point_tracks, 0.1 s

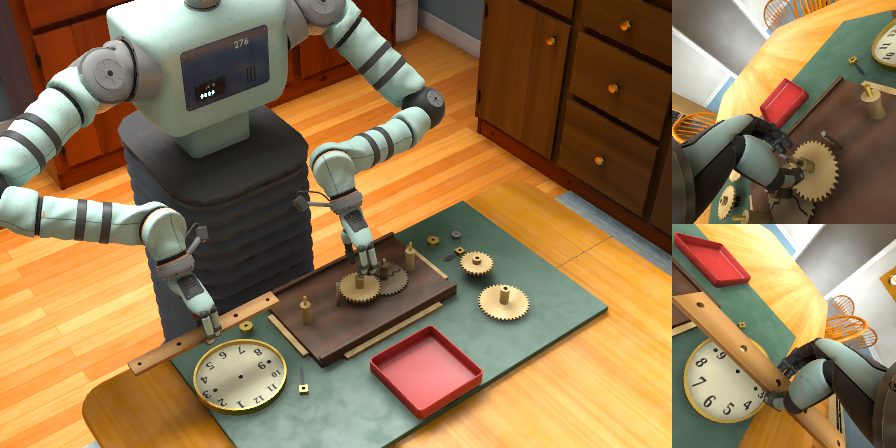R -229 186 1562, 3 77 63, 58 50 -64, 27, tips 13 20 104, 18 59 105, 4 59 105. L 43 81 1724, 3 77 64, -58 -51 64, 29, tips 12 -19 104, 20 -60 105, 6 -61 105. Base. Camera 1264, -3 -77 -63
0: (196.0, 278.8, 1.486)
1: (198.5, 321.3, 1.577)
2: (211.3, 336.7, 1.547)
3: (0.013, 0.020, 0.104)
4: (0.018, 0.059, 0.105)
5: (0.004, 0.059, 0.105)
10: (356.4, 216.7, 1.648)
11: (350.0, 258.0, 1.740)
12: (364.9, 271.5, 1.708)
13: (0.012, -0.019, 0.104)
14: (0.020, -0.060, 0.105)
15: (0.006, -0.061, 0.105)
base: (0.000, 0.000, 0.000)

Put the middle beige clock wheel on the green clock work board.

0: (196.1, 278.9, 1.486)
1: (200.4, 323.8, 1.572)
2: (209.2, 334.4, 1.552)
3: (0.014, 0.038, 0.099)
4: (0.017, 0.047, 0.102)
5: (0.004, 0.054, 0.103)
10: (357.0, 226.2, 1.663)
11: (350.5, 266.8, 1.754)
12: (365.1, 280.2, 1.723)
13: (0.012, -0.020, 0.104)
15: (0.005, -0.060, 0.105)
